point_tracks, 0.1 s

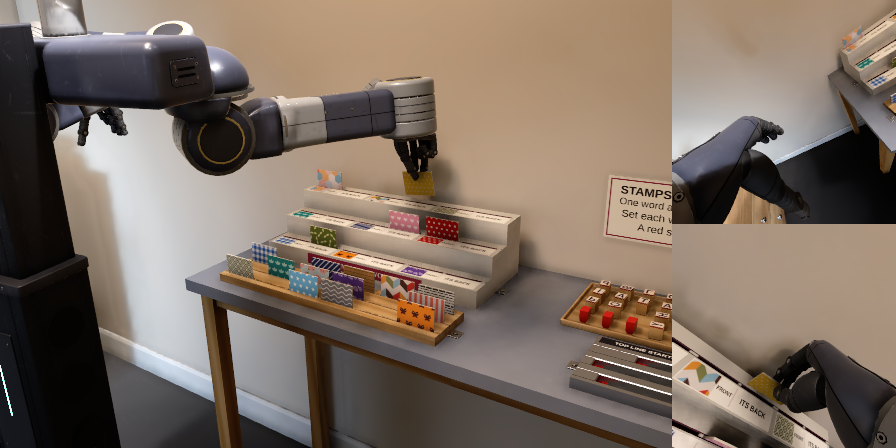R 183 -117 1458, 25 89 37, 58 -45 68, 0, tips 15 38 125, 24 52 125, 6 52 126, -10 41 61, -21 40 55. L -523 -199 1447, 5 94 33, -48 31 -82, 96, tips 15 12 123, 21 -106 124, 4 -106 125, -13 -107 122, -28 -104 102. Base. Camera 589, -5 -94 -33
0: (404.6, 120.9, 1.413)
1: (413.8, 173.2, 1.451)
2: (418.2, 169.7, 1.465)
3: (0.015, 0.038, 0.125)
4: (0.024, 0.052, 0.125)
5: (0.006, 0.052, 0.126)
6: (-0.010, 0.041, 0.061)
7: (-0.021, 0.040, 0.055)
10: (92.6, 79.9, 1.408)
11: (80.9, 139.6, 1.400)
12: (121.1, 129.3, 1.495)
13: (0.015, 0.012, 0.123)
14: (0.021, -0.106, 0.124)
15: (0.004, -0.106, 0.125)
16: (-0.013, -0.107, 0.122)
17: (-0.028, -0.104, 0.102)
base: (0.000, 0.000, 0.000)

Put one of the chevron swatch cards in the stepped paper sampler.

0: (405.7, 122.3, 1.414)
1: (415.4, 174.4, 1.453)
2: (419.7, 170.8, 1.466)
3: (0.016, 0.044, 0.123)
4: (0.024, 0.050, 0.125)
5: (0.006, 0.049, 0.124)
10: (92.5, 79.9, 1.408)
11: (80.7, 139.6, 1.400)
12: (121.0, 129.3, 1.495)
